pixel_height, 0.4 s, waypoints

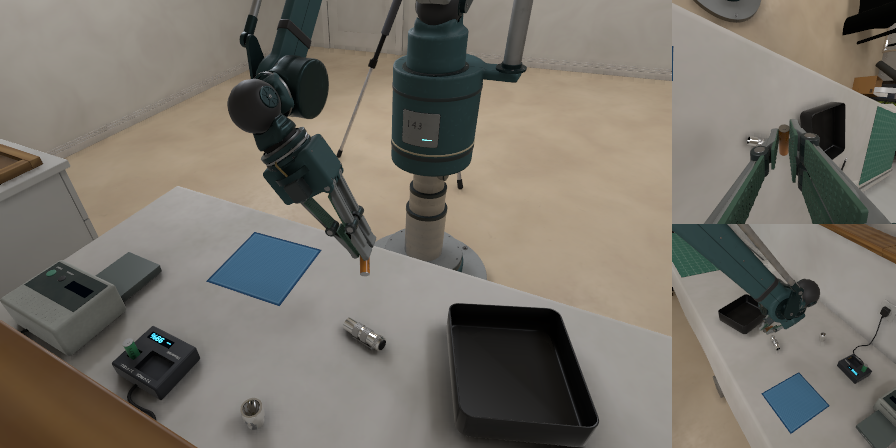R 11 512 621, 52 84 -15, 80 -54 -26, 17. Camera 687, -3 60 80, 100 6 0

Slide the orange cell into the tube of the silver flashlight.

R337259137478443533483
